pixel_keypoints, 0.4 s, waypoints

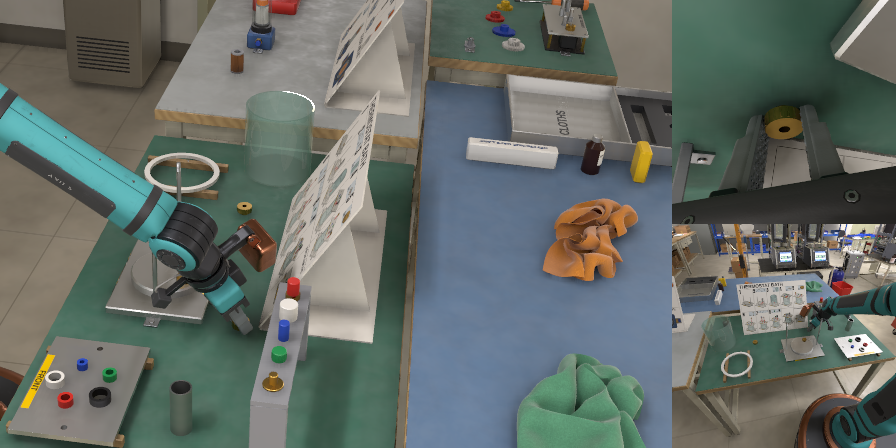R -161 160 1694, 31 63 71, -55 -49 67, 27. Camera 1841, 7 -84 -54

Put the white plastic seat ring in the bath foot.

R340577471375669459375646460
